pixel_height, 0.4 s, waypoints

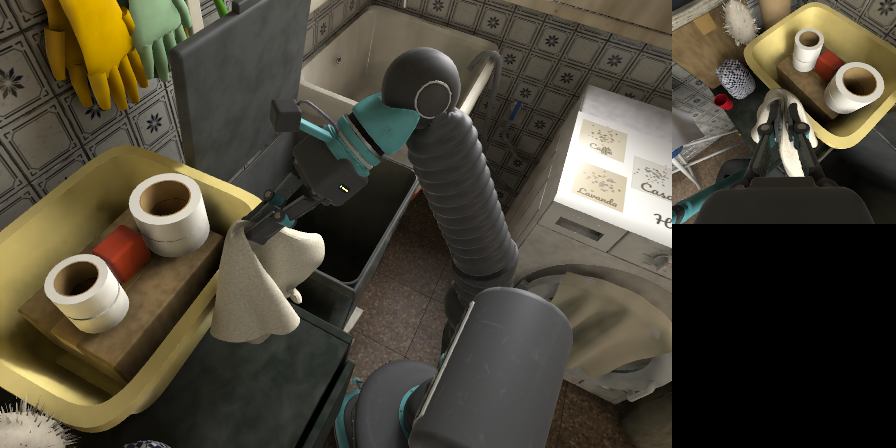R -58 393 299, -71 63 -33, -41 1 91, 7. Camera 1066, 6 79 62, 100 -8 0

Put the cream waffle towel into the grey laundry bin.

R310145675525536497498
